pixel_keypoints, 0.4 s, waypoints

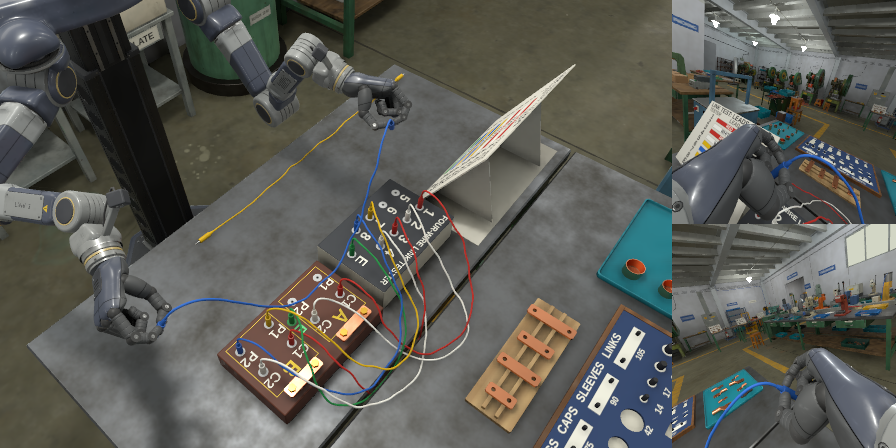R -253 159 813, 78 58 22, -20 58 -79, 0, tips 16 37 104, 19 57 107, 7 45 63, -10 43 55, -22 42 50. L 114 -189 1087, 35 94 -3, -94 35 6, 0, tips 17 -37 105, 19 -57 107, 6 -45 63, -10 -43 55, -22 -42 50. Base. Camera 1058, -1 -62 -78

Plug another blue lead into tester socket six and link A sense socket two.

R305654460387697456381716459t505515492i503483487m500500500r500500500l501499501 L588304479589392458603389460t503482490i504517487m500500500r500500500l501501500 B500500500
